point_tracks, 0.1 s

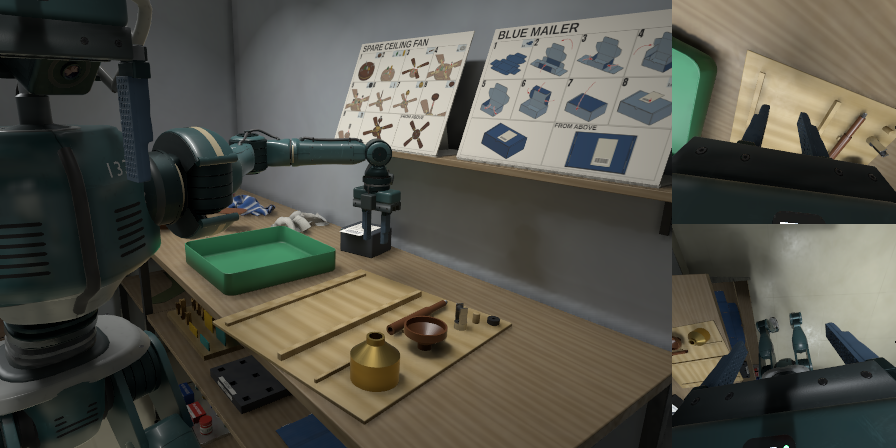R -189 -33 315, -1 96 26, -69 19 -70, 110. L 98 32 1190, 0 96 27, 78 17 -61, 40. Base. Camera 477, 1 -96 -26
0: (15.2, -28.6, 0.283)
1: (142.5, 163.3, 0.360)
2: (-82.4, 186.7, 0.269)
10: (375.8, 188.2, 1.158)
11: (384.8, 238.1, 1.172)
12: (364.8, 233.6, 1.209)
base: (0.000, 0.000, 0.000)

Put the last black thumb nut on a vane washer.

0: (16.4, -28.0, 0.283)
1: (143.5, 164.0, 0.360)
2: (-81.2, 187.5, 0.269)
10: (384.4, 193.4, 1.105)
11: (395.0, 244.6, 1.126)
12: (370.9, 241.4, 1.149)
